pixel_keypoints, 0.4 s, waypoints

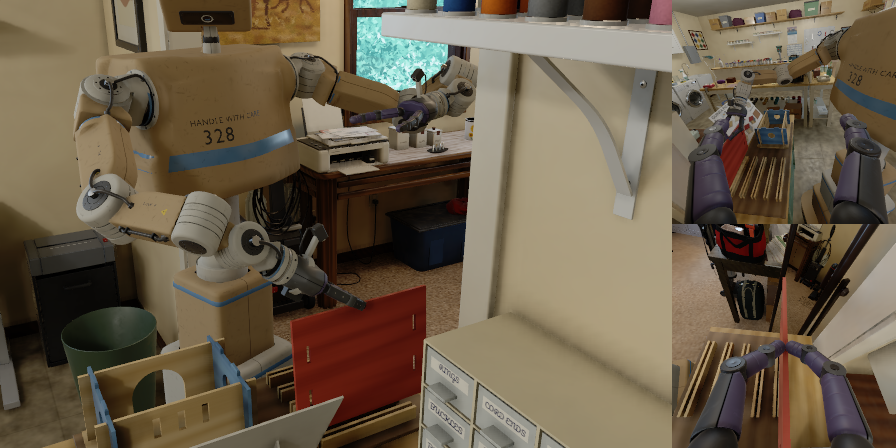R 33 132 1102, 75 42 51, 48 19 -86, 0, tips 0 -6 145, 0 9 146. L 88 -209 1349, -80 33 -51, -59 -24 77, 126, tips 0 75 146, 0 -74 147. Base. Camera 777, 0 -94 -35

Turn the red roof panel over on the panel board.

R443560539500600521505600521t500526484i500462474 L583329500519343500564355500
